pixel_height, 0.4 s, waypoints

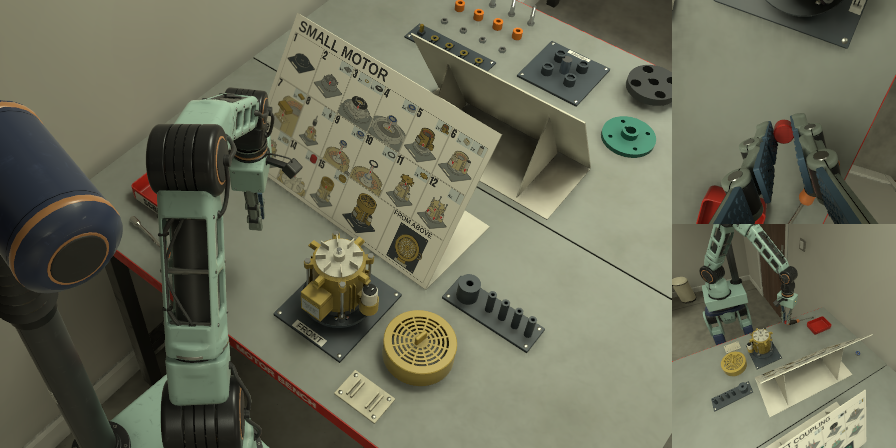R -139 1282 1031, 0 100 -1, -10 -1 -100, 17. Base. Camera 1458, 1 78 62, 100 -1 0

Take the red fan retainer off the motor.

R258249067501500500484 B500500500
